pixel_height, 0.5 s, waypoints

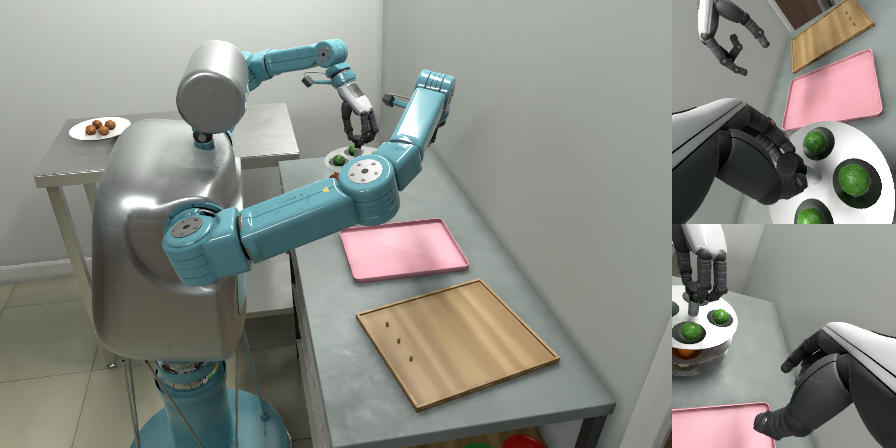R 179 561 1178, -18 98 9, 43 0 90, 37, tips 15 11 125, 15 82 125, 6 43 74. L 44 602 1358, 0 100 1, -73 -1 68, 24, tips 16 -27 124, 21 -66 125, 4 -67 124. Base. Camera 793, -1 54 84, 100 2 0

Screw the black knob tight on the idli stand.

R418152232500500500501t500500500i500500500m500500500 L356137191499620500485t500486496i499511497m500504499 B500500500
